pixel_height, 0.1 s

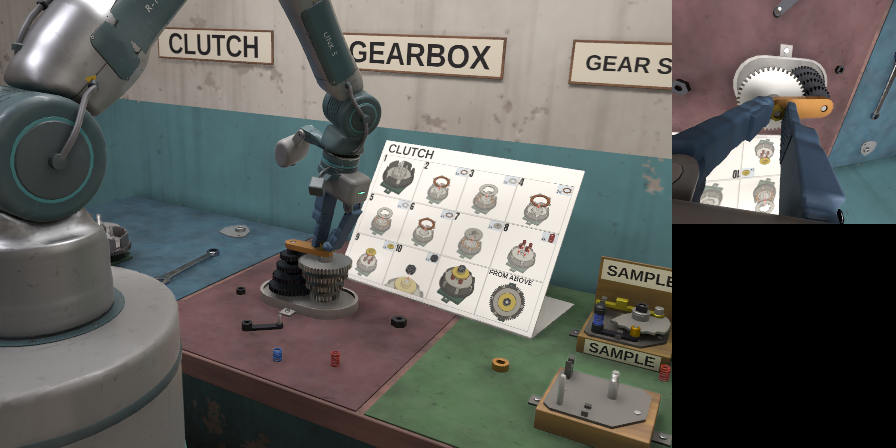R -16 373 1115, -18 97 17, -70 -25 66, 15. Base. Camera 497, 1 29 96, 100 -2 0

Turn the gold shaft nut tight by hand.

R323241123500558499485 B500500500
